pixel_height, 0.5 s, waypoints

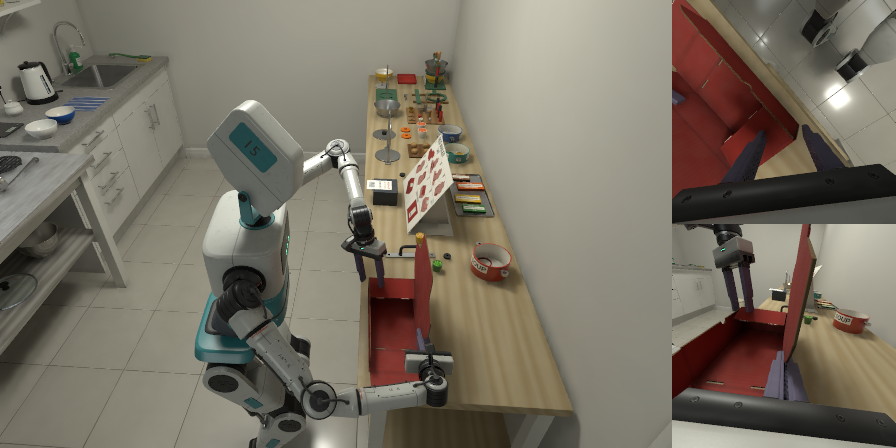R 261 1100 880, 4 31 95, 100 2 -5, 3. L 122 1082 1097, 17 98 -12, -78 21 59, 66. Base. Camera 1166, 0 61 80, 100 0 0

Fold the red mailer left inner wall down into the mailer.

R420333064500499500497 L379278081511604507473 B500500500
